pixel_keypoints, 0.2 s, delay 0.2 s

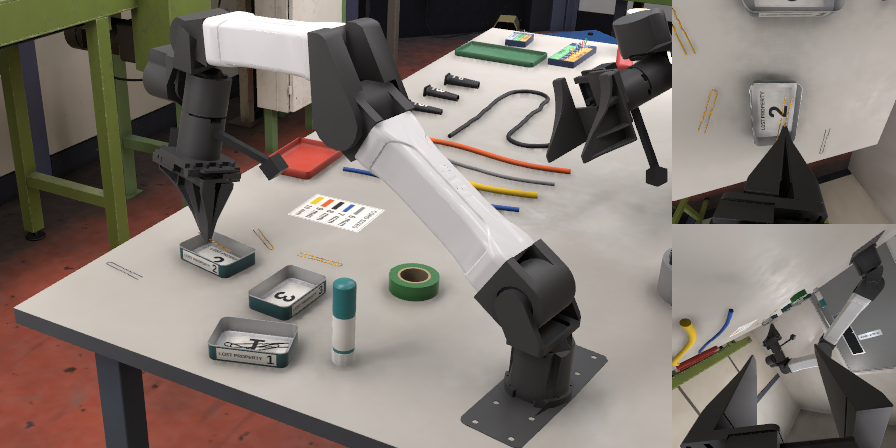R 328 -95 1275, -83 45 -33, 40 7 -92, 75. L -164 10 1171, -18 93 30, -73 8 -68, 0. Camera 1413, 1 -90 -44

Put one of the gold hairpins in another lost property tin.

R794344500 L385397508368532506380529506
